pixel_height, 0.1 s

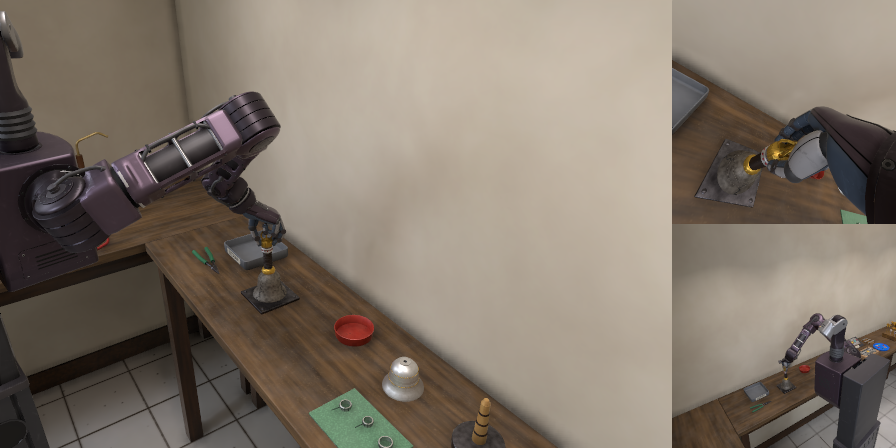R -159 606 1092, 0 100 -1, 94 0 35, 21, tips 14 22 104, 20 56 106, 5 55 105, -8 33 50, -18 33 45. Base. Camera 768, 1 46 89, 100 -1 0

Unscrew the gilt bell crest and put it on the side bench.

R266240161501448501485t501528489i498483494m500488495r500500499l500500499
